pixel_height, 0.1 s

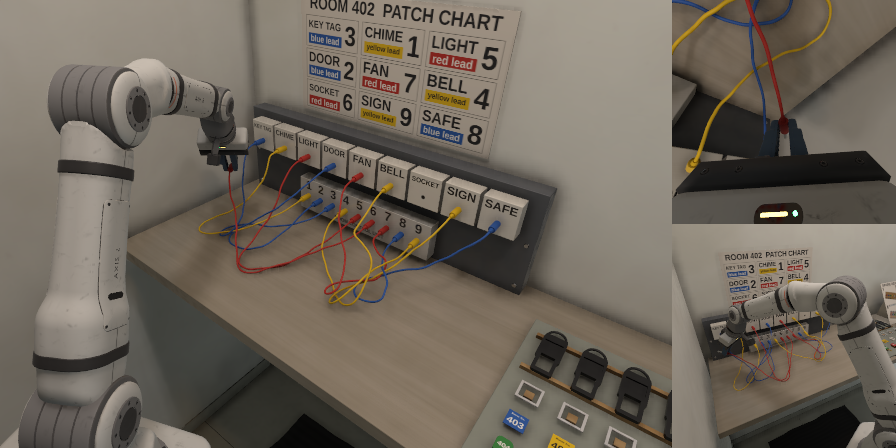R -256 475 1019, -3 86 51, -100 0 -7, 13. Camera 608, 1 53 85, 100 -2 0

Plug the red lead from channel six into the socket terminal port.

R235157168499505501488
